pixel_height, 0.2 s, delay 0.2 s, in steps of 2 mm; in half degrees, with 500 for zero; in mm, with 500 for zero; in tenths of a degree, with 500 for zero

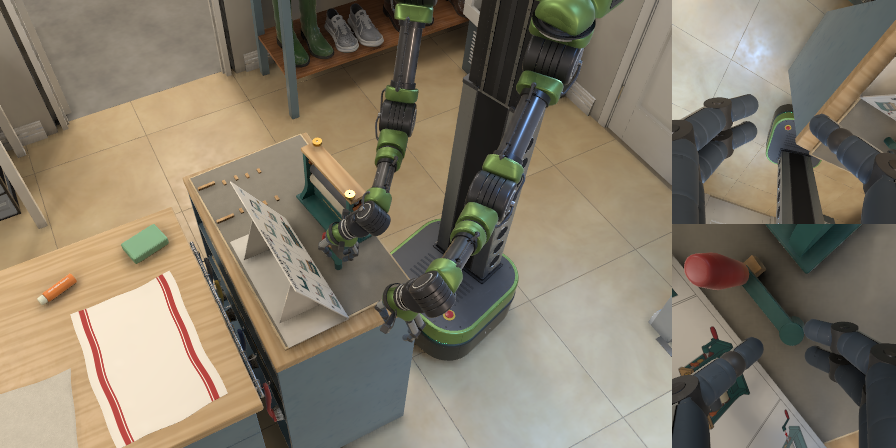R -28 1634 1162, -12 98 14, 99 13 -3, 31, tips 0 -25 145, 12 23 146, -12 23 147. L 119 1419 796, 1 100 4, -81 -2 58, 39, tips 0 28 145, 12 -28 147, -12 -28 147. Base. Camera 2571, -2 79 62, 100 2 0

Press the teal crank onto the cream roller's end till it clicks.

R337258457499500487499t500500500i500500500m500500500 L397325576500500500501t500500500i500500500m500500500 B500500500
